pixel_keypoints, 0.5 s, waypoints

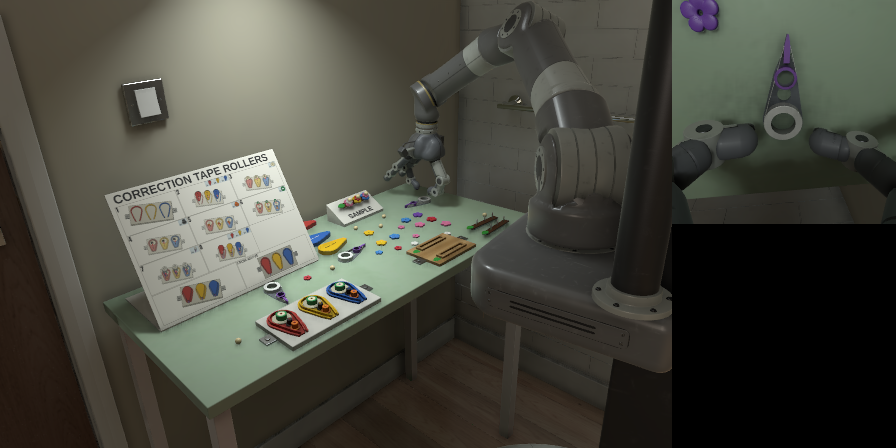R 253 -96 1540, 3 90 43, -59 -34 74, 38, tips 0 -32 158, 30 125 157, 0 29 160, -30 125 157. Base. Camera 569, -7 -92 -39

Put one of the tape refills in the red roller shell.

R588394504592456507580449503t500500500i500500500m500499500r500500500 B500500500
